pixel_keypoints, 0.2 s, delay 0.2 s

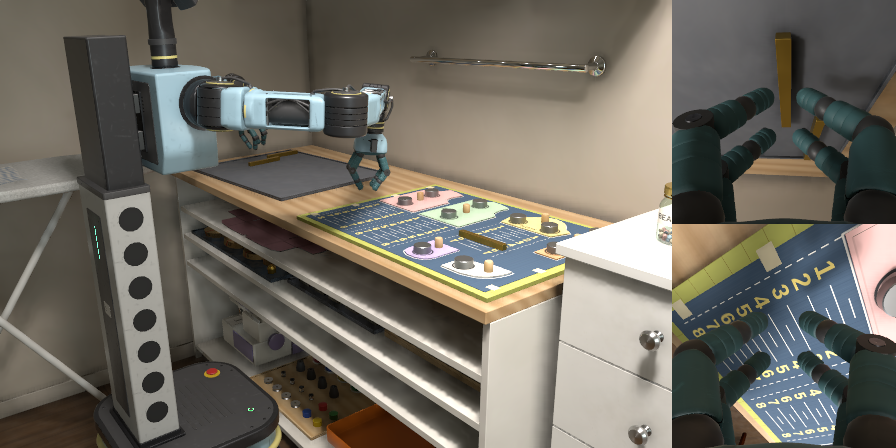R 80 -105 1695, -8 95 30, 99 4 14, 22, tips 18 -19 131, 19 19 131, -19 19 131, -19 -19 131. L -277 -281 2288, 28 84 48, -64 -21 74, 16, tips 19 17 130, 19 -15 129, -19 -14 129, -19 15 129. Base. Camera 506, -4 -95 -31

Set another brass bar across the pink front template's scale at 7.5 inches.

R536371498t500500500i500501500m500500500r500500500 L419325511421374506429377504t500502502i500496502m500495502r500504502 B500500500
